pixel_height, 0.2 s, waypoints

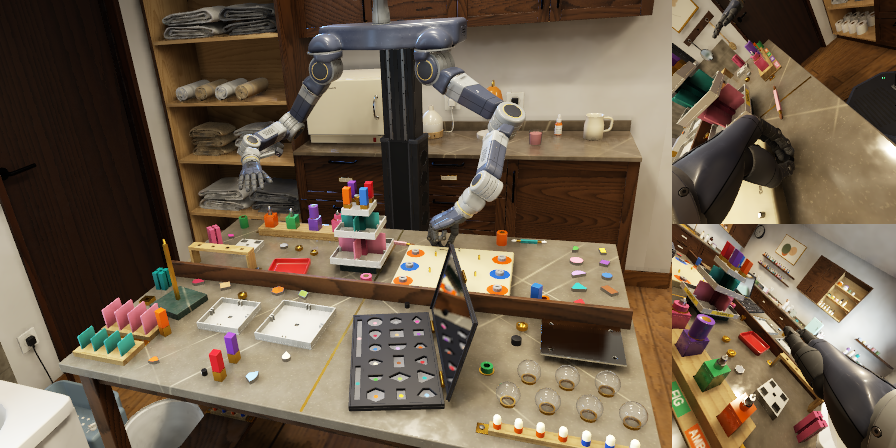R -309 619 1655, 7 88 -46, 14 -47 -87, 30, tips 55 104 75, 27 143 97, 4 153 102, -18 145 98, -40 123 85. L 256 736 1434, -4 100 1, 94 4 -35, 5, tips 15 -36 124, 24 -56 125, 7 -57 125, -10 -42 60, -22 -40 54. Base. Camera 752, -4 40 91, 100 9 0

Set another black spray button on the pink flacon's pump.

R259198133500500500501t500500500m500500500r500500500l501500500 L442245016500500500495t501494499i499502499m500502499r500500500l500500500
